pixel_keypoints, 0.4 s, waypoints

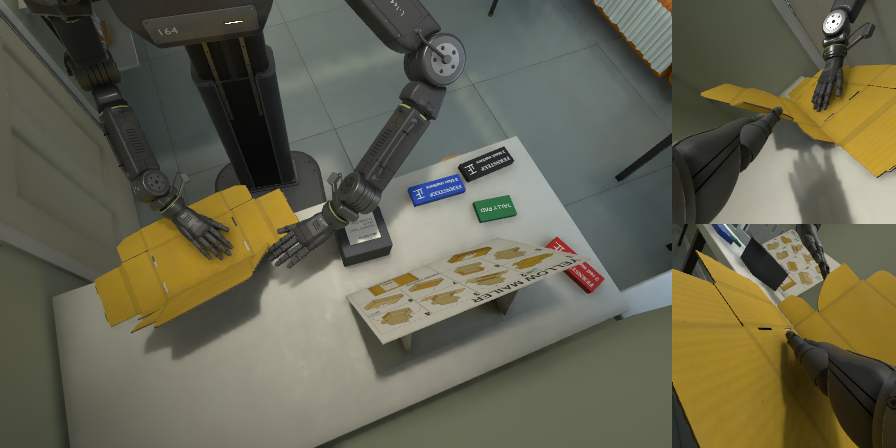R -330 37 1078, 18 52 84, 77 46 -45, 25, tips 47 87 62, 21 120 82, 5 129 85, -16 121 82, -34 104 70. L -75 45 947, -20 47 86, 85 -35 39, 25, tips 47 -87 62, 23 -120 82, 3 -129 85, -15 -121 82, -34 -104 70. Base. Camera 1740, 0 -39 -92

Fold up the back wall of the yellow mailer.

R355487502372516501379524509t500500500i501496504m496484514r500497503l500500500 L466437527472471526460482533t500500500i500499499m500500500r500500500l500500500 B500500500
